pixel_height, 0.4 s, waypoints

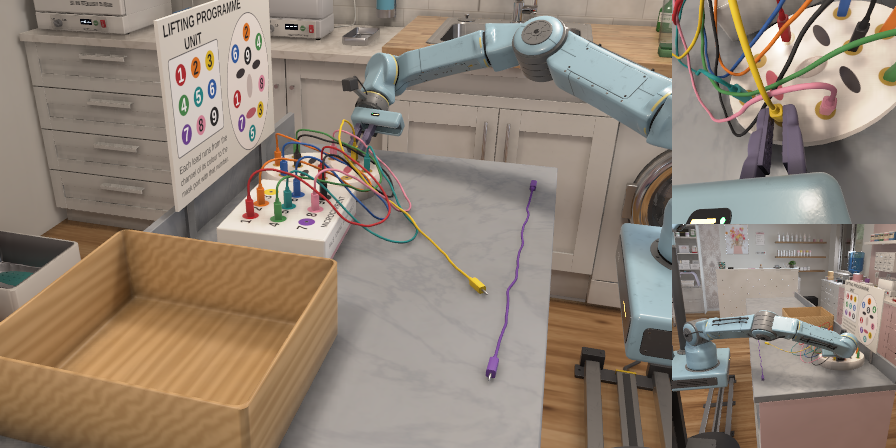R 35 484 1343, -38 57 -73, -89 0 46, 11. Base. Camera 554, 0 44 90, 100 0 0

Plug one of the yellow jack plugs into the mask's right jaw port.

R353150061500500500489
